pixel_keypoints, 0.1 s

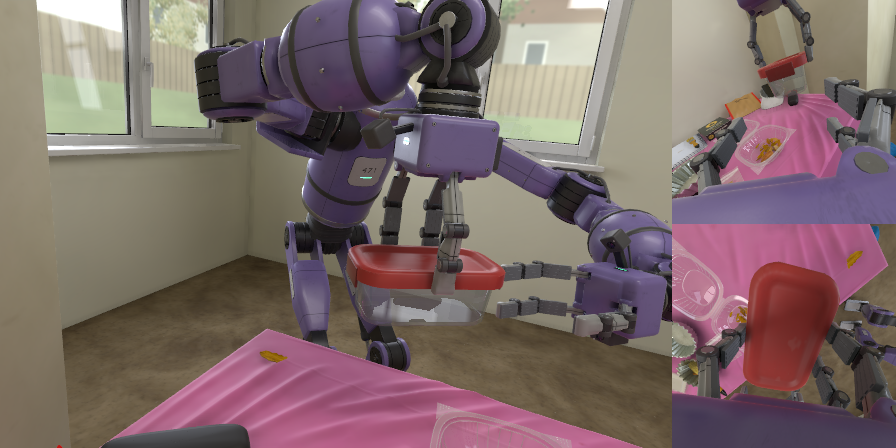R 101 46 485, -9 97 24, -16 -26 95, 96. L 255 104 533, -94 2 -33, -33 -16 93, 112. Camera 356, 8 -97 -23

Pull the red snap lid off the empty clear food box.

R631405499639587512592541483 L769616500664601495748659496
